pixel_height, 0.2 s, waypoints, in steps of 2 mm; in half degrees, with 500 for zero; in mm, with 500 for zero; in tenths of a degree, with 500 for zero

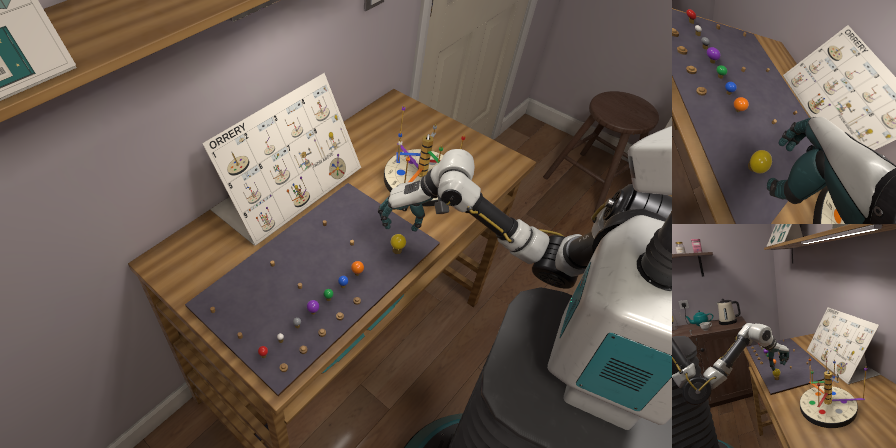R 167 1008 899, 0 100 0, -97 0 22, 51, tips 15 14 124, 23 79 125, 6 79 125, -10 40 66, -21 39 59. Base. Camera 1902, 0 75 67, 100 0 0

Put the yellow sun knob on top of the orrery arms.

R400223447500500500501t500500500i500500500m500500500r500499500l500500500 B500500500
